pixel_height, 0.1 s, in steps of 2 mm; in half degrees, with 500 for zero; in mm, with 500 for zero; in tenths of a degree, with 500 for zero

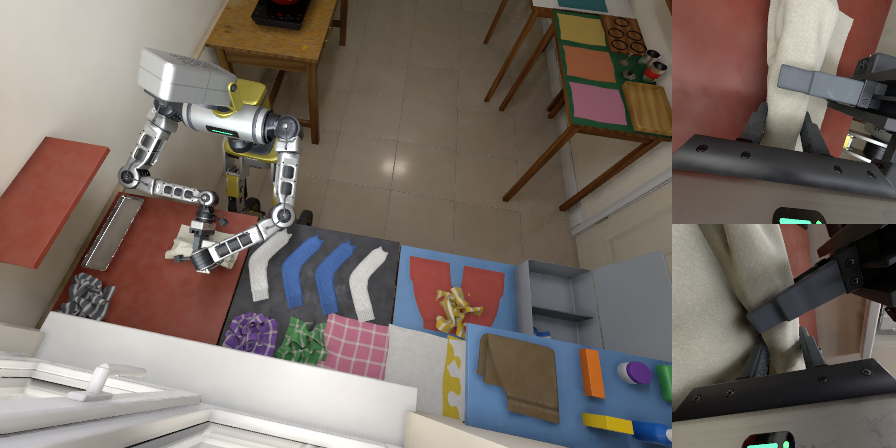R -496 1161 437, -18 43 -89, -7 -90 -42, 39. L -452 1164 433, -23 88 41, 18 -38 91, 42. Base. Camera 1980, 2 90 44, 100 -2 0

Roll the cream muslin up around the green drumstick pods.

R198252410499500499495 L210253408500499500496 B500500500
